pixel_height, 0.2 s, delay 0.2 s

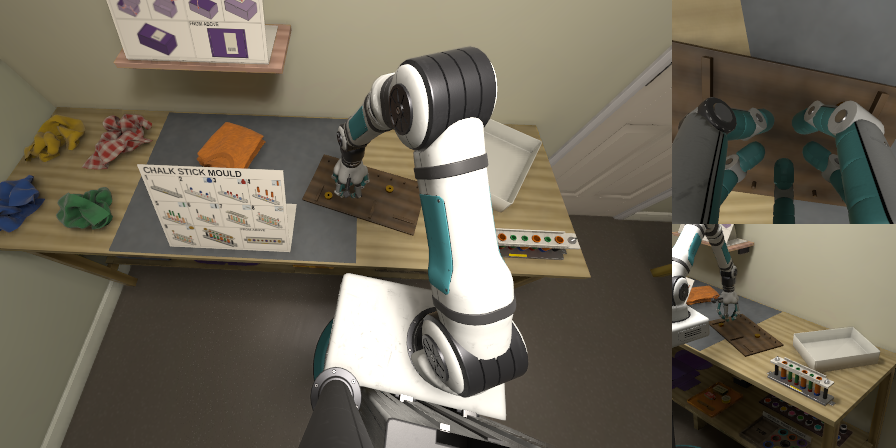R 48 797 522, 1 100 0, -46 1 89, 36, tips 0 -27 146, 24 -8 145, 15 20 146, -15 20 146, -24 -8 146. Base. Head 12 64. Camera 895, 0 90 44, 100 0 0

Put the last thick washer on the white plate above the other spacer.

R329186077501501501504t500499501i503499501m502503501r498503501l497499501 E500500
